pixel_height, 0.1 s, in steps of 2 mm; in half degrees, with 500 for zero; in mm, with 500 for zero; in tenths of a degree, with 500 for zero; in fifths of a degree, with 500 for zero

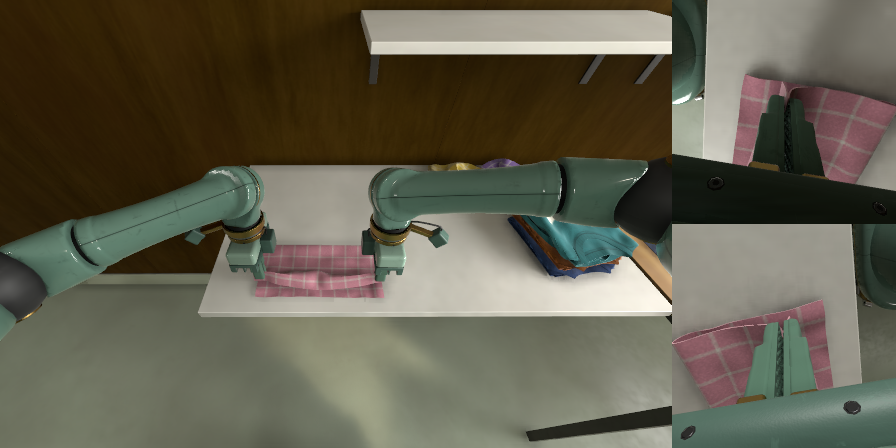R 92 481 295, -1 100 -7, -1 -7 -100, 2. L -159 481 300, -1 100 -7, 1 7 100, 3. Base. Head 0 48. Camera 1279, 0 74 67, 100 0 0

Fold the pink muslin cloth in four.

R379274396502499499498 L260272396502500500497
